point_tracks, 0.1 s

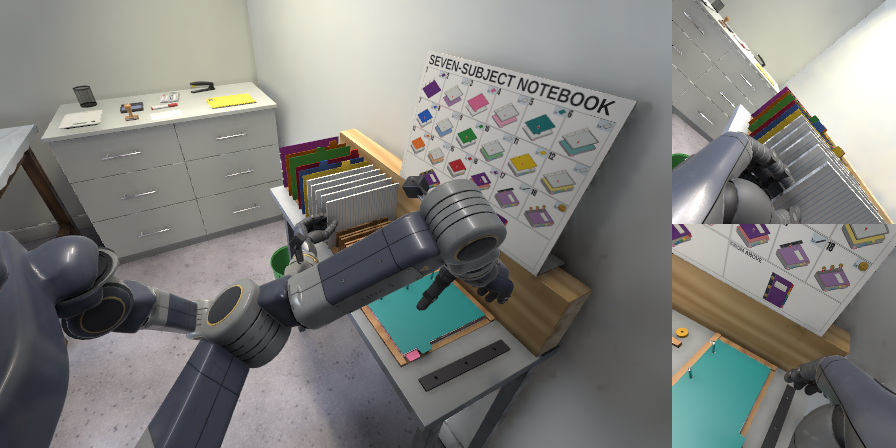R 188 112 541, -17 70 69, 90 -18 41, 96, tips 15 -12 123, 21 106 124, 4 106 125, -13 107 122, -28 104 102. L -16 -7 845, 70 -43 56, 71 42 -57, 13, tips 15 -33 124, 21 -60 125, 4 -60 125, -13 -61 122, -28 -64 109. Base. Camera 594, -1 -80 -60
0: (487.3, 243.5, 0.458)
1: (423.1, 302.6, 0.517)
2: (477.4, 283.4, 0.564)
3: (0.015, -0.012, 0.123)
4: (0.021, 0.106, 0.124)
5: (0.004, 0.106, 0.125)
6: (-0.013, 0.107, 0.122)
7: (-0.028, 0.104, 0.102)
10: (291.7, 242.3, 0.778)
11: (333.2, 223.1, 0.836)
12: (324.2, 217.7, 0.855)
13: (0.015, -0.033, 0.124)
14: (0.021, -0.060, 0.125)
15: (0.004, -0.060, 0.125)
16: (-0.013, -0.061, 0.122)
17: (-0.028, -0.064, 0.109)
base: (0.000, 0.000, 0.000)

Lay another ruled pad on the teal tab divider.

0: (487.4, 243.5, 0.458)
1: (423.2, 302.7, 0.517)
2: (477.4, 283.5, 0.564)
10: (291.9, 242.3, 0.778)
11: (333.3, 223.0, 0.836)
12: (324.6, 217.9, 0.854)
13: (0.015, -0.035, 0.124)
14: (0.021, -0.059, 0.125)
15: (0.004, -0.059, 0.125)
16: (-0.013, -0.058, 0.122)
17: (-0.028, -0.062, 0.109)
